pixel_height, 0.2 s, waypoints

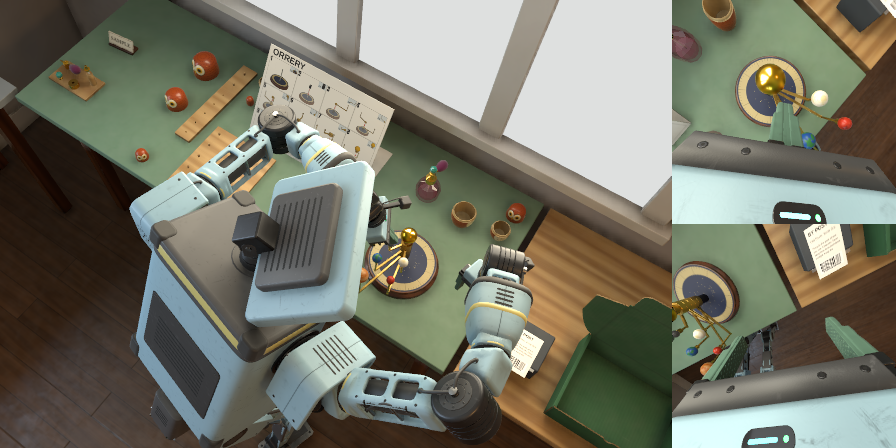R 347 1334 513, -1 100 -1, 65 0 -76, 110. L 170 1425 721, 45 89 -4, -10 0 -100, 0. Base. Camera 1635, 2 88 47, 100 -2 0

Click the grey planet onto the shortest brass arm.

R478303302501500499500 L392241191500501500501 B500500500
